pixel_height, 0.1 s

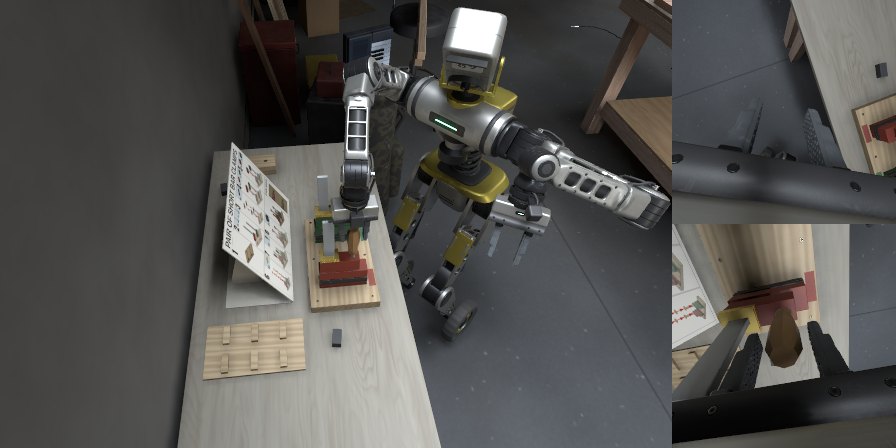R 40 879 769, 0 100 0, 99 0 13, 49. L 361 769 615, -18 91 -38, -90 0 43, 44. Base. Camera 1102, 0 74 68, 100 1 0

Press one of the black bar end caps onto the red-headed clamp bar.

R353234226500500500500 L502254332 B500500500
